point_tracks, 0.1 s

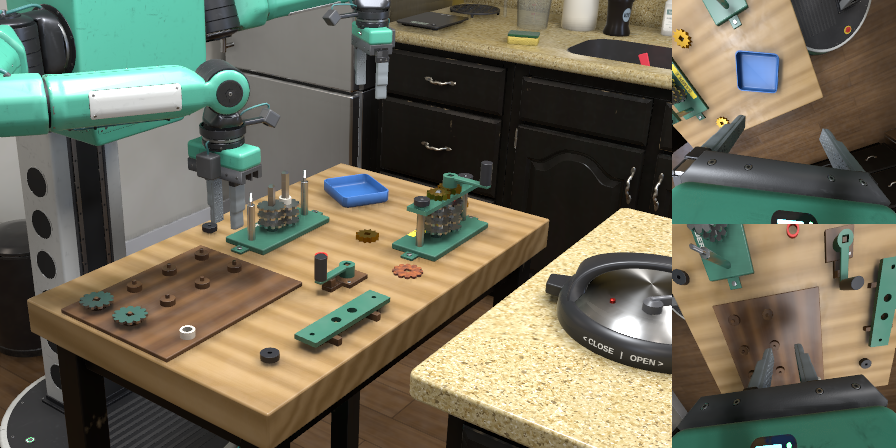R -170 -10 1465, 0 92 40, 80 24 -55, 31. L 69 -279 1897, -1 92 38, -31 -37 88, 110. Base. Camera 699, 1 -92 -40
0: (222.5, 143.0, 1.417)
1: (213.8, 212.5, 1.479)
2: (238.1, 220.3, 1.451)
10: (370.9, 24.6, 1.851)
11: (358.7, 76.9, 1.954)
12: (380.7, 92.3, 1.840)
base: (0.000, 0.000, 0.000)

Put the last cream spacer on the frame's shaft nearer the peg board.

0: (209.8, 159.0, 1.374)
1: (201.4, 230.1, 1.435)
2: (226.2, 238.4, 1.407)
10: (370.9, 24.4, 1.851)
11: (358.8, 76.8, 1.954)
12: (380.7, 92.1, 1.840)
